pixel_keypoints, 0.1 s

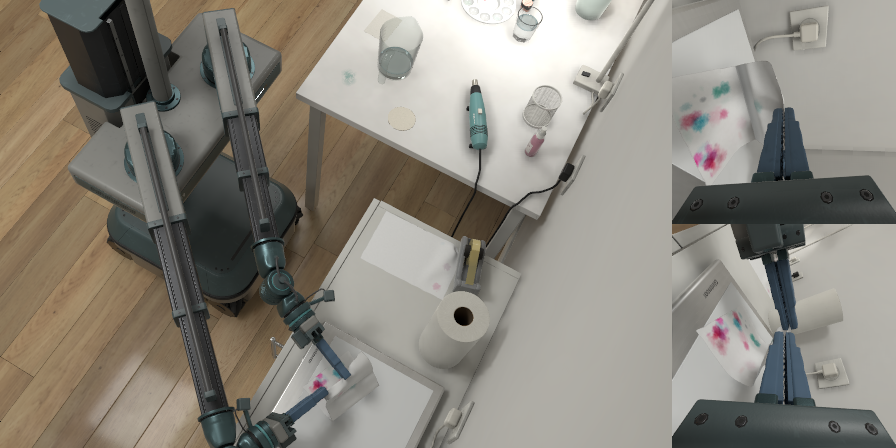R -32 359 1496, 75 -48 45, 45 -13 -89, 1. L 18 322 1517, 63 77 -14, 16 -30 -94, 2. Camera 2423, 6 -42 -90

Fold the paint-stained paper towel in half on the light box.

R438801499481749496484751500 L473656500508720502506722498
